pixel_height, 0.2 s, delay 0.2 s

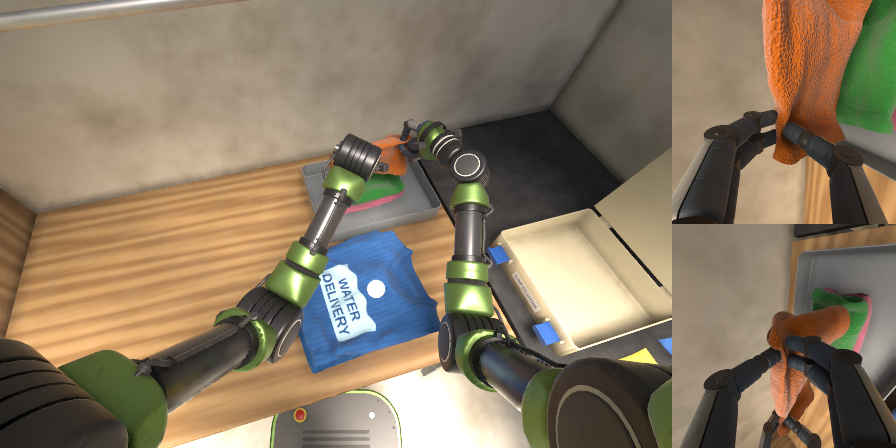R 184 611 649, -34 66 67, 30 75 -59, 2, tips 0 -10 143, 12 9 144, -12 9 144. L 29 619 606, -7 45 89, 3 89 -45, 3, tips 0 8 142, 12 -14 146, -12 -10 145. Base. Head 0 57. Camera 860, 0 84 54, 100 0 0

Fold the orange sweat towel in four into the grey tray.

R399127252500500500498t500516492i500488495m500488495 L343141242500500500497t500486493i500517493m500512494 B500500500
